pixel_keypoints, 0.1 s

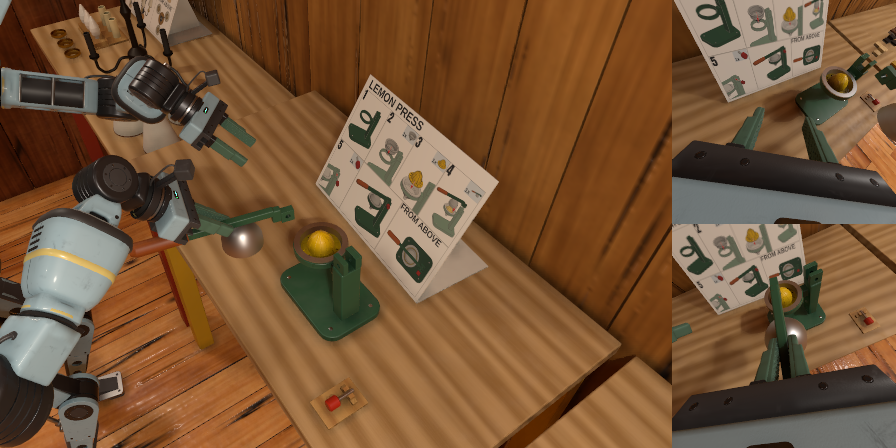R -191 2 939, 67 28 69, 38 67 -64, 14. L -184 -149 1118, 75 54 37, -16 70 -69, 54. Base. Camera 927, 0 -69 -72

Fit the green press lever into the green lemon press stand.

R323466498384493494387505503 L358334500 B497527492
